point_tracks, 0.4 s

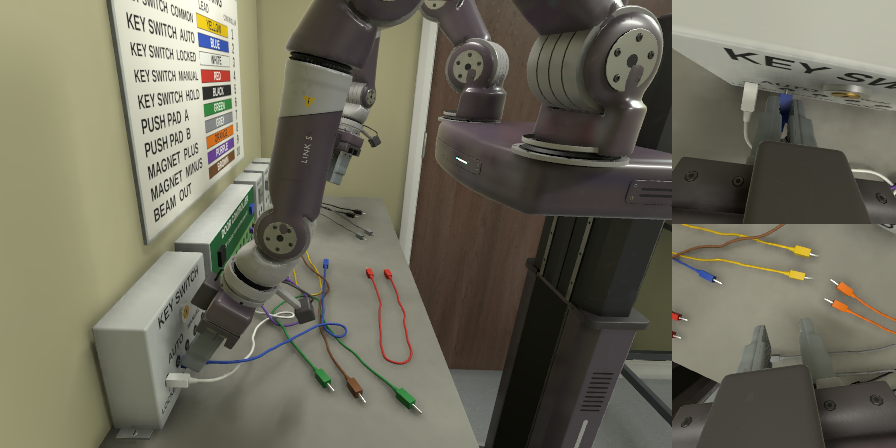R -11 -120 1007, -33 94 11, -58 -29 76, 31. L -186 175 515, -57 76 29, 0 -36 93, 11. Base. Camera 419, 4 -93 -36
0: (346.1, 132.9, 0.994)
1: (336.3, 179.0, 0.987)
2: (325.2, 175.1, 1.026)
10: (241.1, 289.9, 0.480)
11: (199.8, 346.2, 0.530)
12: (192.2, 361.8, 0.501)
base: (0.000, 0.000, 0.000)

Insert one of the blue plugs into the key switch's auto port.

0: (346.1, 132.9, 0.994)
1: (336.4, 179.0, 0.987)
2: (325.3, 175.1, 1.026)
10: (231.2, 290.0, 0.480)
11: (188.3, 348.4, 0.524)
12: (183.0, 358.5, 0.505)
